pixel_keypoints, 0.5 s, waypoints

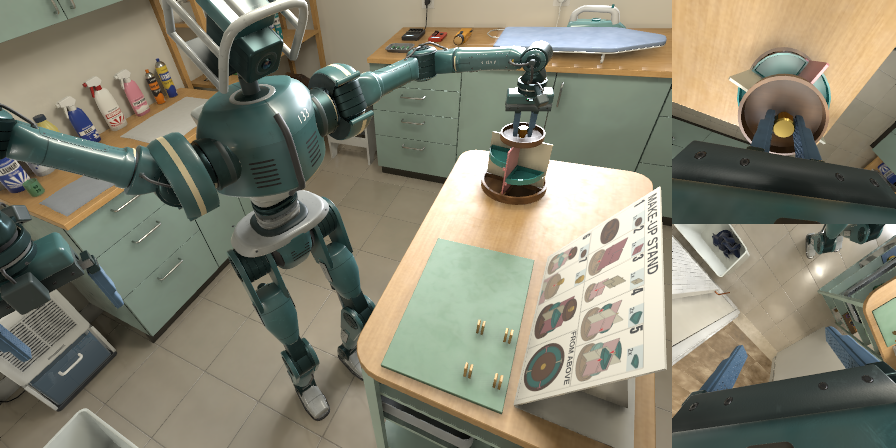R -359 134 529, 14 74 66, 78 -49 39, 110. L 530 -262 1114, 15 74 66, -95 -9 31, 26. Base. Camera 1667, -14 -74 -65

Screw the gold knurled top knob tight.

R174557500 L692301500682359500686363500 B500500500
